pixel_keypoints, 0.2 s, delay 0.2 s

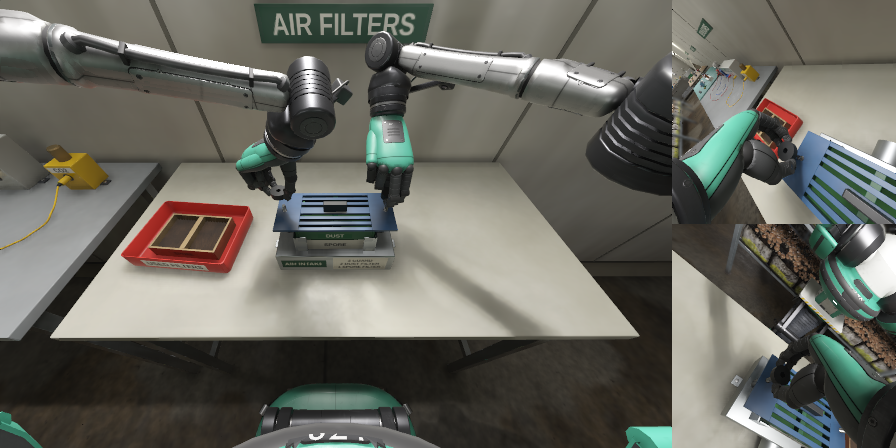R 106 -62 443, 0 64 77, 7 76 -64, 24, tips 15 27 124, 24 66 125, 7 66 125, -10 42 56, -22 42 51. L -112 -65 439, -1 63 77, 86 40 -32, 24, tips 15 -27 124, 24 -66 125, 6 -67 125, -11 -43 56, -22 -42 51. Base. Head 0 41. Camera 1273, 0 -65 -76

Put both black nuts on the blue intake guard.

R562387554549458532552472555t503516496i499492498m500493497r500500500l500500500 L434385551452467546441459535t501484496i499509498m500507498r500500500l500500500 B500500500
